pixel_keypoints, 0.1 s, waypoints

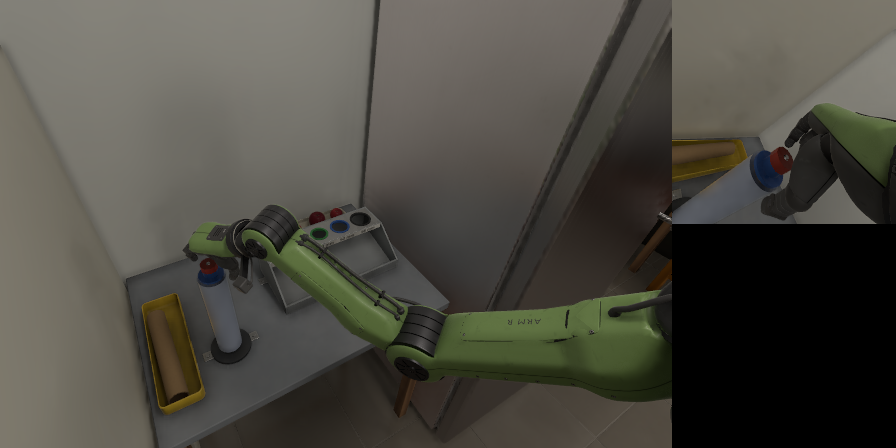R -240 82 725, -21 52 83, -91 -42 4, 48, tips 15 4 124, 15 89 125, 6 44 74, -10 40 66. Base. Camera 813, 2 -77 -64

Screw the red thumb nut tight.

R362521483393567496357553491t500500500i500500500m500500499r500500499 B500500500
